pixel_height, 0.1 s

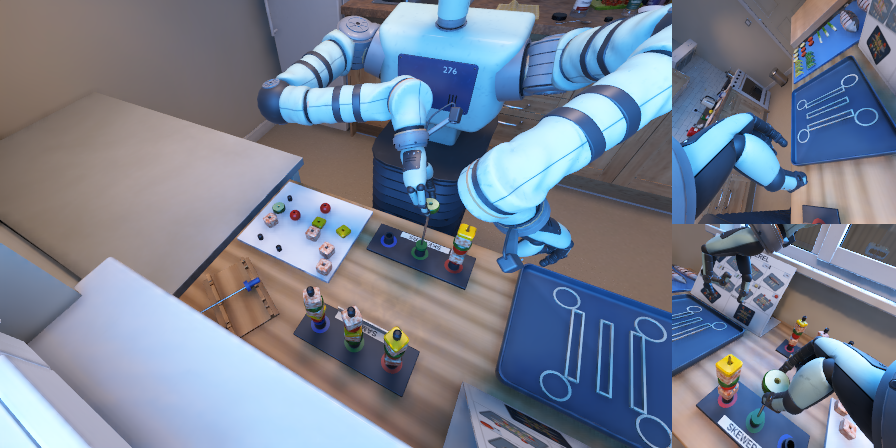R 148 457 417, 39 91 -17, -40 0 -92, 20, tips 13 16 104, 13 59 105, 6 37 56. L 267 434 261, 0 100 4, -100 0 -4, 27, tips 13 -12 105, 12 -66 105, 5 -36 62. Base. Camera 634, -6 77 64, 100 8 0

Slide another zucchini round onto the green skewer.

R428208166500500500485t500505499i501496499m500500499 L527262200500500500501t500500500i500500500m500500500 B500500500
